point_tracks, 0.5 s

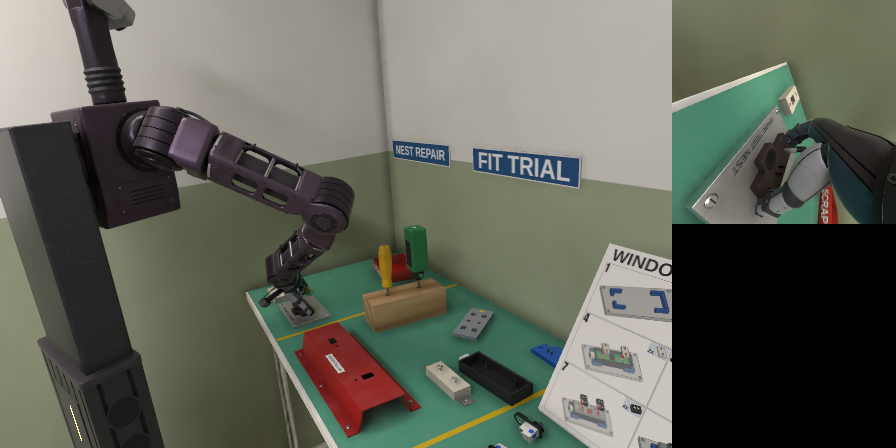R -87 217 1184, 52 74 44, -40 -25 88, 75, tips 12 -3 104, 20 85 105, 5 84 105, -9 34 54, -18 33 49. Base. Camera 549, -11 -95 -28
0: (276.5, 273.6, 1.132)
1: (308.6, 312.0, 1.142)
2: (296.5, 297.4, 1.226)
3: (0.012, -0.003, 0.104)
4: (0.020, 0.085, 0.105)
5: (0.005, 0.084, 0.105)
6: (-0.009, 0.034, 0.054)
7: (-0.018, 0.033, 0.049)
base: (0.000, 0.000, 0.000)

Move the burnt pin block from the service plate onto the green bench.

0: (275.5, 267.3, 1.127)
1: (306.6, 304.6, 1.145)
2: (296.7, 293.0, 1.214)
3: (0.013, 0.019, 0.105)
4: (0.020, 0.071, 0.107)
5: (0.005, 0.076, 0.106)
6: (-0.008, 0.034, 0.051)
7: (-0.018, 0.033, 0.046)
